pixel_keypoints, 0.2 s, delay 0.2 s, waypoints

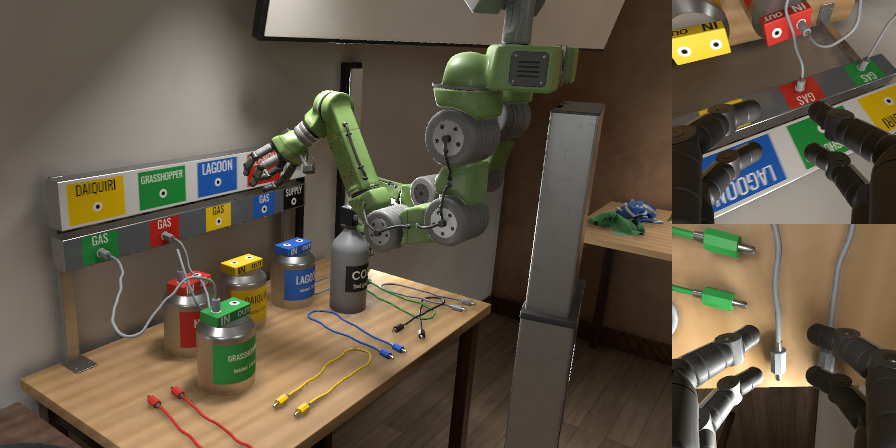R 73 107 2101, -3 96 29, -79 -20 57, 34, tips 18 -25 147, 18 25 147, -18 25 147, -18 -25 147. L -189 -108 1512, -73 63 28, -50 -20 -84, 34, tips 19 25 147, 18 -25 147, -18 -25 147, -18 25 147. Base. Camera 767, 4 -96 -28

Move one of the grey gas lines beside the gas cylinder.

R525503507528556508518551505t500502500i500500500m500500500r500501500 L456383500416429502427436498t500500500i500500500m500500500r500501500 B500500500
